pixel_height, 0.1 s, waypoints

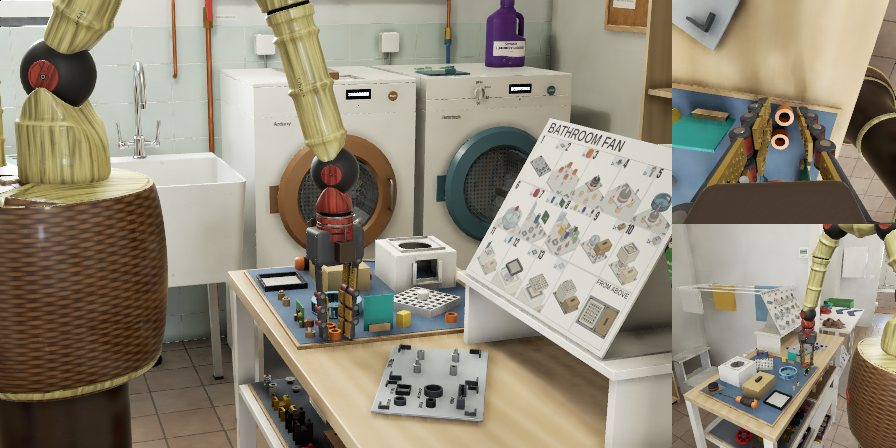R -1 583 1620, 0 100 0, -88 0 -47, 31. Base. Camera 616, 0 24 97, 100 0 0

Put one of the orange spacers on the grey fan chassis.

R335324034500500500479 B500499500
